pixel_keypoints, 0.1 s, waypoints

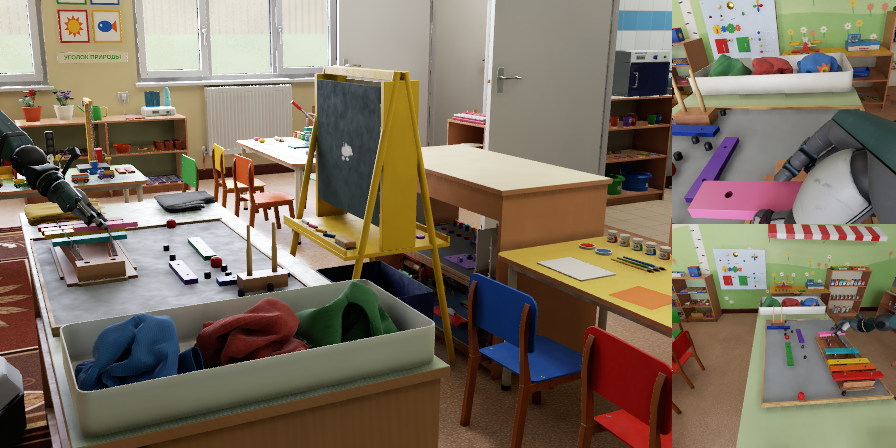R -534 -2 1692, 70 63 34, 25 23 -94, 16, tips 16 26 124, 15 67 125, 7 45 63. Base. Camera 534, 0 -97 -25

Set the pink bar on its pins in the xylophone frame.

R217463486260512481259516489t501509498i501493499m500499500 B500500500
